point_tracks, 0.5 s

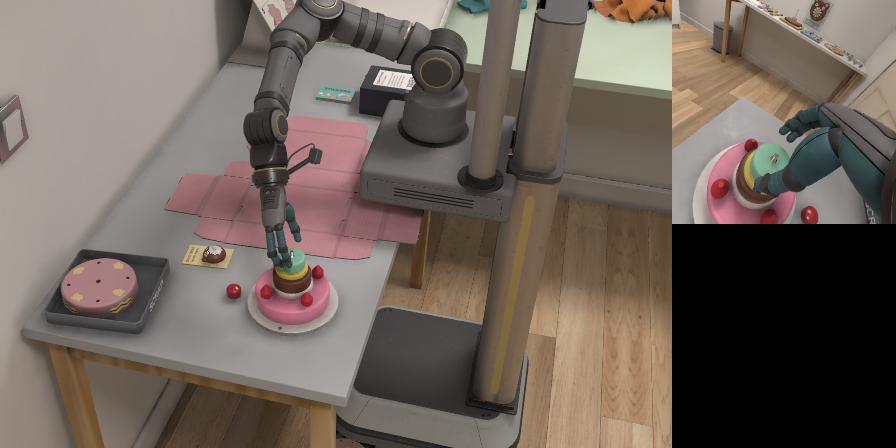R -78 44 1526, 32 79 52, -25 60 -76, 57, tips 12 4 105, 18 74 106, 3 74 105. Base. Camera 1120, 1 -78 -62
0: (266.0, 192.7, 1.463)
1: (296.7, 234.5, 1.555)
2: (283.9, 262.0, 1.497)
3: (0.012, 0.004, 0.105)
4: (0.018, 0.074, 0.106)
5: (0.003, 0.074, 0.105)
base: (0.000, 0.000, 0.000)

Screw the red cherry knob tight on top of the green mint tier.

0: (235.6, 199.0, 1.481)
1: (250.7, 241.3, 1.579)
2: (247.5, 264.8, 1.527)
3: (0.013, 0.011, 0.105)
4: (0.018, 0.068, 0.106)
5: (0.003, 0.066, 0.105)
